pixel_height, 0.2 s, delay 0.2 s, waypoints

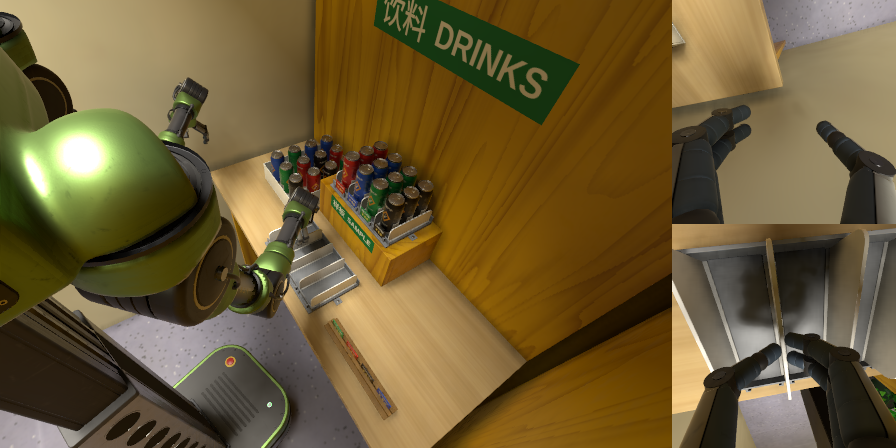R -74 942 709, 7 99 -10, 52 -12 -85, 4, tips 0 -11 143, 12 9 145, -12 10 145. L -504 799 1057, -1 97 26, -97 5 -24, 72, tips 0 45 146, 12 -44 146, -12 -44 147. Base. Camera 1010, 5 77 64, 100 -6 0

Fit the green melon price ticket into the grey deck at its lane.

R300238105500500500517t500492501i500509501m500508500 L192139212500500500501t500500500i500500500m500500500 B500500500
